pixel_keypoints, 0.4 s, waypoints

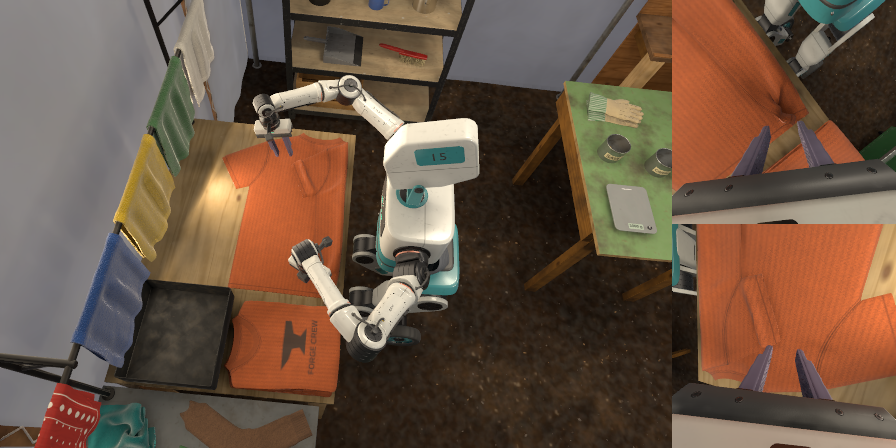R -201 -276 1726, 16 46 87, -98 0 18, 43. L -69 197 1495, 7 45 89, 82 48 -31, 50. Base. Camera 2304, 6 -45 -89

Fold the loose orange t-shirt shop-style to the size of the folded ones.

R439362500455391500439392500 L484571511494592517473588504 B500500500
